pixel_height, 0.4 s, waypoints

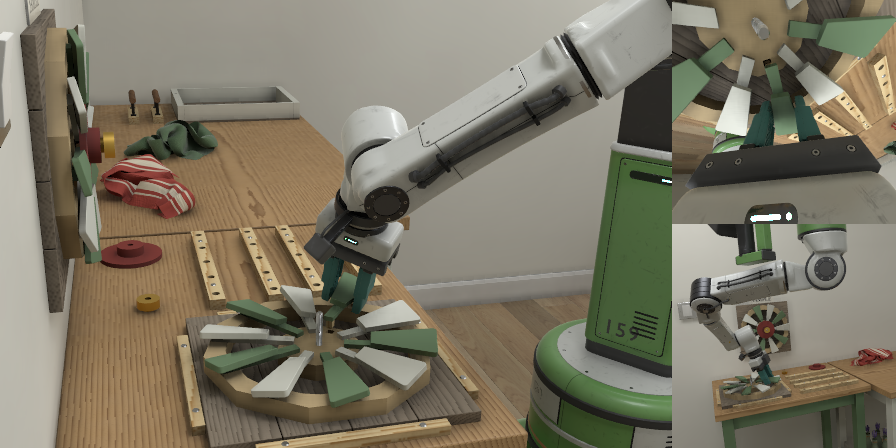R 22 420 921, -13 94 33, -91 -24 35, 31. Base. Camera 483, 1 33 94, 100 -2 0

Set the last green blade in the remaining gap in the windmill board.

R344294061499500500479 B500500500
